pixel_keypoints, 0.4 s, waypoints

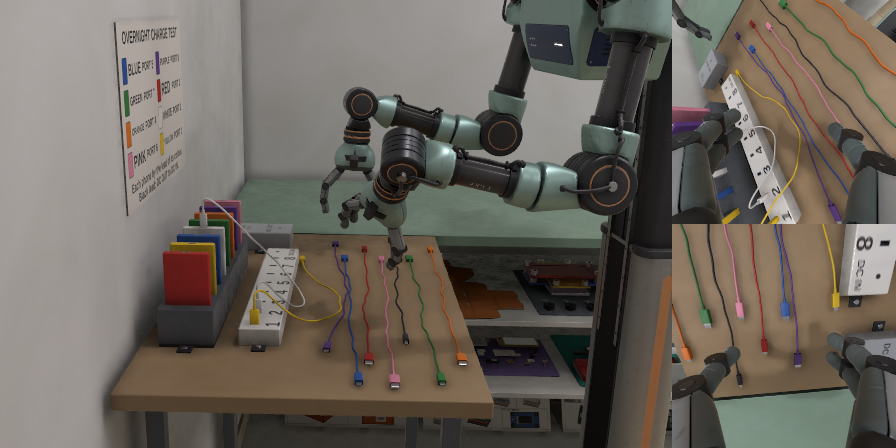R 33 -37 1690, -8 97 23, -100 -8 -1, 96, tips 0 -58 146, 12 55 147, -12 55 147. L 61 29 1345, -18 57 80, 65 68 -34, 96, tips 0 58 146, 12 -55 146, -12 -55 147. Base. Camera 1398, 1 -96 -27

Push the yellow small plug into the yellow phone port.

R509402497524480504487480490t500511500i500479488m500481490 L537458497538542501507492494t500489500i500519500m500519500 B500500500
